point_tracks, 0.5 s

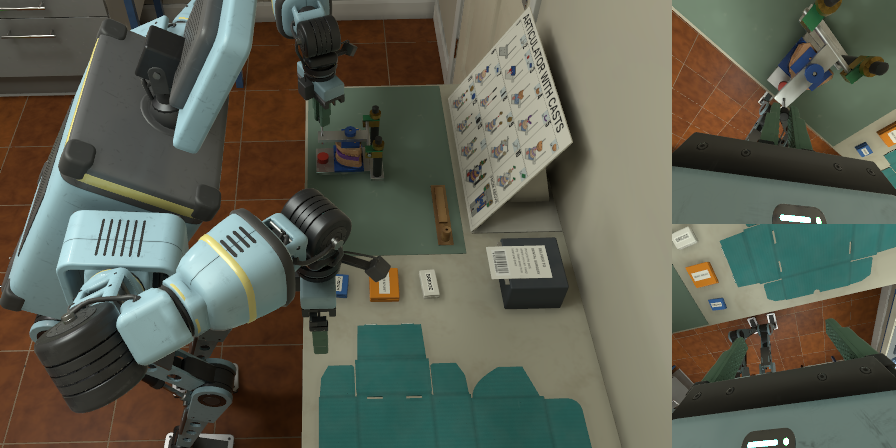R -23 131 1088, 1 63 78, 2 78 -63, 110. L -30 -228 1553, 2 63 77, 53 65 -54, 13. Base. Camera 1206, -1 -63 -78
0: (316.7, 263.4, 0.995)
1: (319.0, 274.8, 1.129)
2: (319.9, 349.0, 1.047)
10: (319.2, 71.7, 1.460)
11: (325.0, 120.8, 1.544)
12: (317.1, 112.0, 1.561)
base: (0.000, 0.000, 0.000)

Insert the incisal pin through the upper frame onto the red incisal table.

0: (316.8, 263.6, 0.995)
1: (319.1, 274.9, 1.129)
2: (320.0, 349.1, 1.047)
10: (319.8, 86.1, 1.487)
11: (324.3, 132.1, 1.574)
12: (318.9, 126.0, 1.586)
